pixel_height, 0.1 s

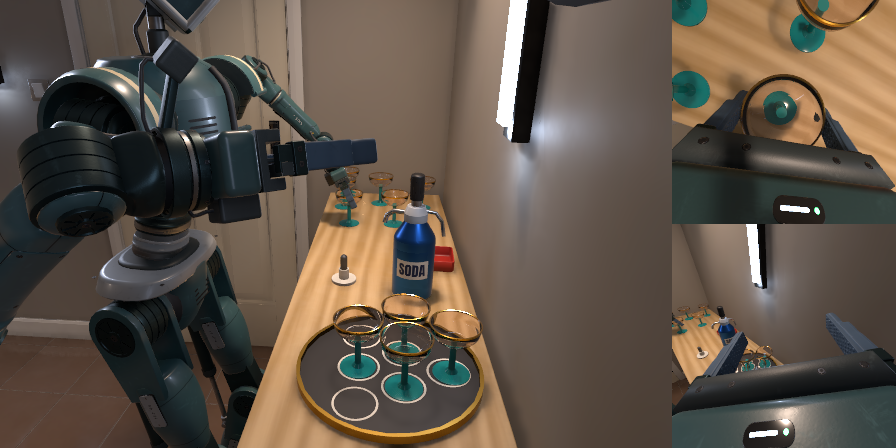R -13 108 436, 81 7 58, 57 -28 -77, 110. L 45 503 1473, 41 91 4, 9 0 -100, 94. Base. Camera 588, 0 37 93, 100 1 0

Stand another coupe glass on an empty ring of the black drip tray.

L350199084500500500490 B500500500
